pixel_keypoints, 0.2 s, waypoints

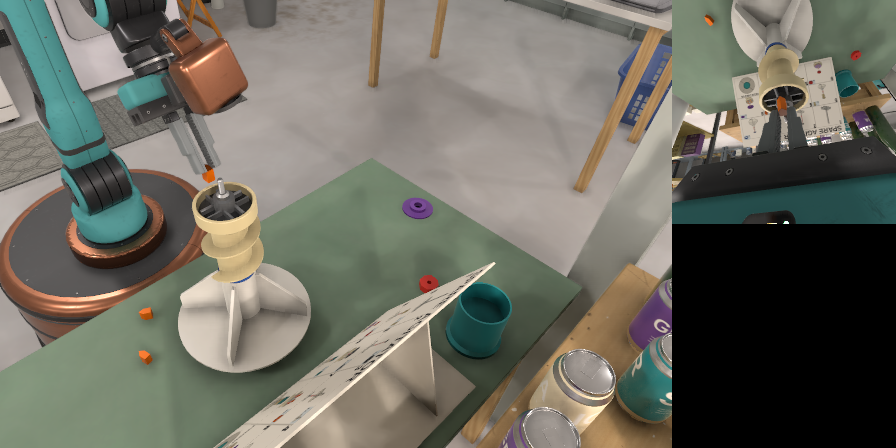R -174 -83 632, 35 88 33, 71 -48 51, 11. Base. Camera 724, 2 -72 -69

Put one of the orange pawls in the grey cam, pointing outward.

R330281503364419504380407501
